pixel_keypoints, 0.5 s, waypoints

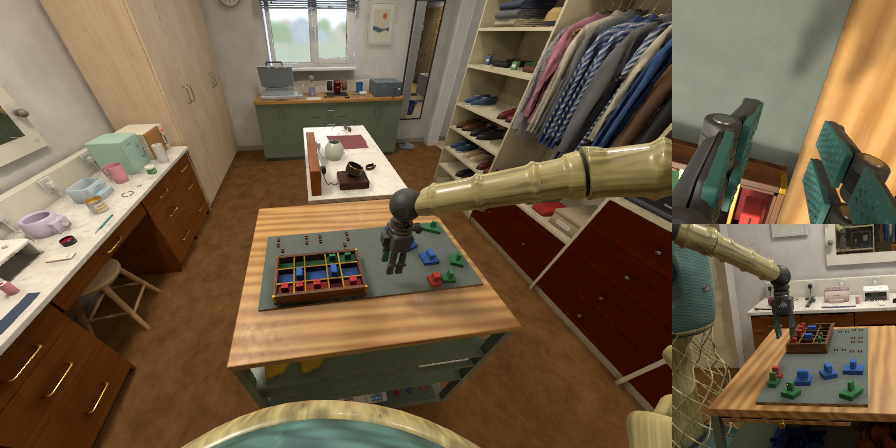R 183 127 766, -1 77 64, 12 63 -76, 42. Base. Camera 720, 0 -77 -64

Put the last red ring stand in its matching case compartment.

R612523543597551538605573540 B500500500
